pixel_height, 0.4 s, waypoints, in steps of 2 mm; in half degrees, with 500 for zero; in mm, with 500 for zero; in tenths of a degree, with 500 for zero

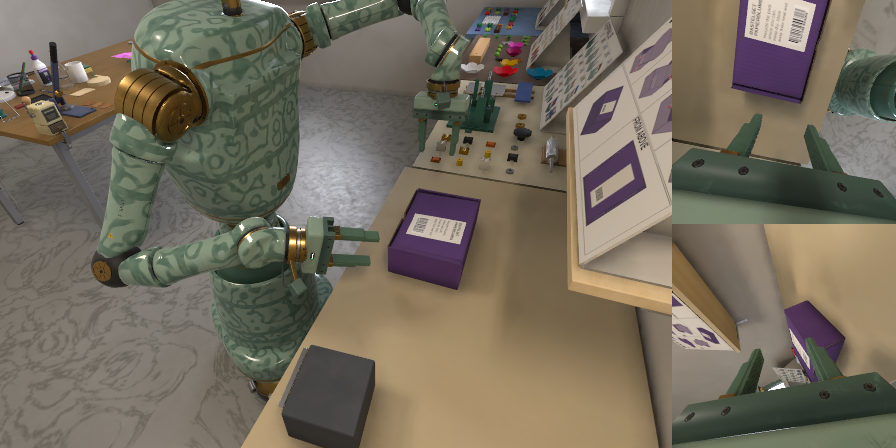R 28 495 534, 97 23 10, -24 97 10, 60. L 208 438 807, -1 100 -10, -91 3 42, 60. Base. Camera 1360, -4 63 78, 100 7 0

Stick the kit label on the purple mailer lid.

done
